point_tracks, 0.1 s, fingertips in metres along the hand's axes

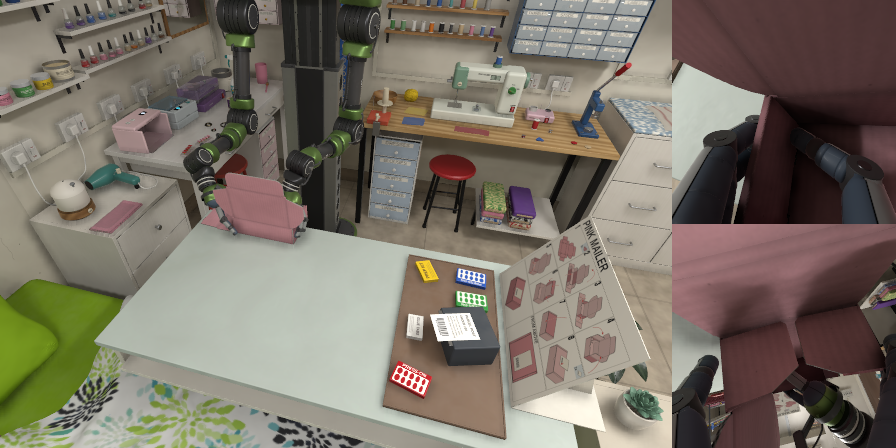R -320 -29 1313, 74 59 34, 28 -72 63, 126, tips 0 -75 145, 12 95 135, -12 95 135. L -135 32 1257, 21 96 -16, -88 26 40, 4, tips 0 14 141, 12 -9 147, -12 -5 143. Base. Camera 1156, 2 -78 -63
0: (213.0, 193.2, 1.273)
1: (232.7, 230.0, 1.267)
2: (251.3, 200.1, 1.360)
3 thumb: (0.000, -0.075, 0.145)
4 index: (0.012, 0.095, 0.135)
5 middle: (-0.012, 0.095, 0.135)
10: (287.4, 198.1, 1.276)
11: (291.1, 233.6, 1.261)
12: (297.1, 231.9, 1.252)
13 thumb: (0.000, 0.014, 0.141)
14 index: (0.012, -0.009, 0.147)
15 middle: (-0.012, -0.005, 0.143)
base: (0.000, 0.000, 0.000)

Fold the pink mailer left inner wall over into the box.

0: (213.2, 193.5, 1.274)
1: (232.9, 230.3, 1.267)
2: (251.4, 200.6, 1.361)
3 thumb: (0.000, -0.103, 0.127)
4 index: (0.012, 0.102, 0.128)
5 middle: (-0.012, 0.102, 0.128)
10: (286.9, 198.2, 1.278)
11: (291.2, 233.5, 1.262)
12: (296.2, 232.0, 1.254)
13 thumb: (0.000, 0.004, 0.139)
14 index: (0.012, 0.023, 0.126)
15 middle: (-0.012, 0.008, 0.136)
